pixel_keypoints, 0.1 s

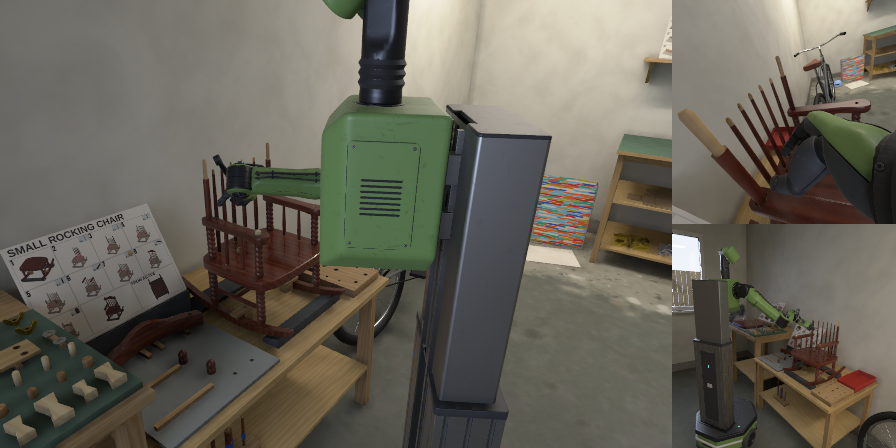R -320 -68 1355, -66 43 61, 55 -27 79, 20, tips 15 22 125, 15 71 125, 6 43 74, -10 41 66. Base. Camera 838, 3 -92 -39

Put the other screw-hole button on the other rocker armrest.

R417440523390472519396467515t500500500i500500500m500501500r500500500 B500500500
